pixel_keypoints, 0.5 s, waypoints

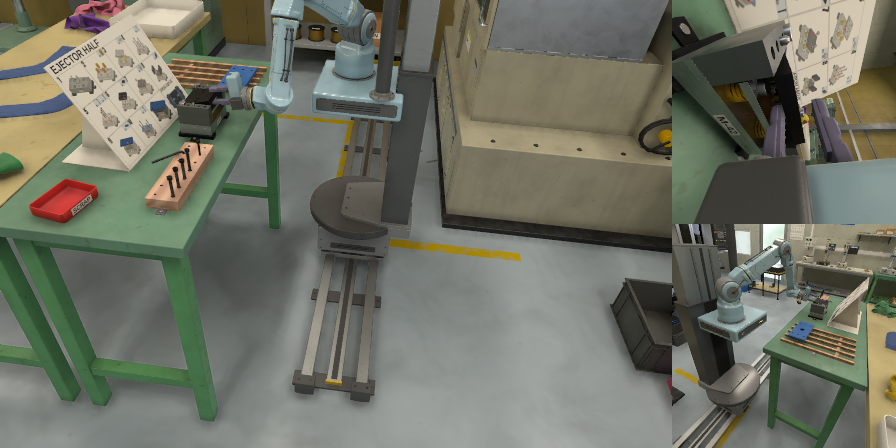R -364 -377 1514, -99 0 16, -10 -79 -61, 28. Base. Camera 1597, 4 -77 -63

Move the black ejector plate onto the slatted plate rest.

R414308497379325501374303501 B500500500
